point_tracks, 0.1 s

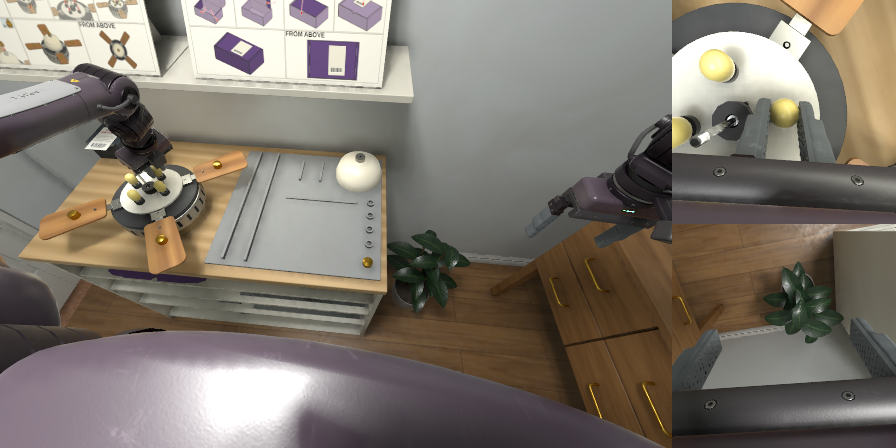R 420 20 469, 0 54 84, -98 -15 10, 110. L -504 -151 726, -35 31 88, 51 -73 46, 22. Base. Head 10 57. Camera 1498, 0 -54 -84
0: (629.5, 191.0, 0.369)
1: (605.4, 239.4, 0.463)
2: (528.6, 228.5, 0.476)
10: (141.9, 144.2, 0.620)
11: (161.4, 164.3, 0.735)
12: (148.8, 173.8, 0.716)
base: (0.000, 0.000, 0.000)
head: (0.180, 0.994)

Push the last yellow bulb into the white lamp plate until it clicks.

0: (629.5, 191.1, 0.369)
1: (605.4, 239.4, 0.463)
2: (528.5, 228.5, 0.476)
10: (142.0, 144.2, 0.620)
11: (163.2, 163.2, 0.738)
12: (147.0, 175.3, 0.713)
